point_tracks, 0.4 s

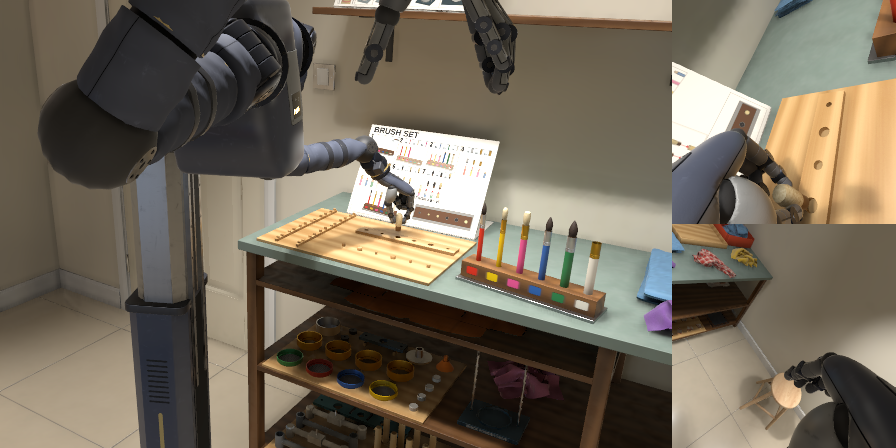R 86 -137 586, -3 94 33, 100 6 -7, 96, tips 15 -12 123, 21 106 124, 4 106 125, -13 107 122, -28 104 102. L 175 -14 1786, -3 94 34, -99 2 -15, 6, tips 15 -32 124, 16 -61 125, 7 -44 69, -10 -40 61, -21 -40 55. Base. Camera 643, 3 -94 -33
0: (440.3, -70.6, 0.546)
1: (365.2, 70.2, 0.590)
2: (492.9, 76.0, 0.582)
3: (0.015, -0.012, 0.123)
4: (0.021, 0.106, 0.124)
5: (0.004, 0.106, 0.125)
6: (-0.013, 0.107, 0.122)
7: (-0.028, 0.104, 0.102)
10: (400.8, 176.3, 1.745)
11: (393.5, 218.0, 1.784)
12: (402.4, 217.8, 1.788)
13: (0.015, -0.032, 0.124)
14: (0.016, -0.061, 0.125)
15: (0.007, -0.044, 0.069)
16: (-0.010, -0.040, 0.061)
17: (-0.021, -0.040, 0.055)
base: (0.000, 0.000, 0.000)

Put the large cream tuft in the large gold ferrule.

0: (440.1, -70.7, 0.546)
1: (365.0, 70.3, 0.590)
2: (492.8, 76.0, 0.582)
10: (401.2, 171.9, 1.741)
11: (394.8, 213.9, 1.780)
12: (401.8, 213.7, 1.783)
13: (0.016, -0.038, 0.123)
14: (0.016, -0.056, 0.124)
15: (0.007, -0.044, 0.066)
16: (-0.010, -0.041, 0.060)
17: (-0.021, -0.041, 0.053)
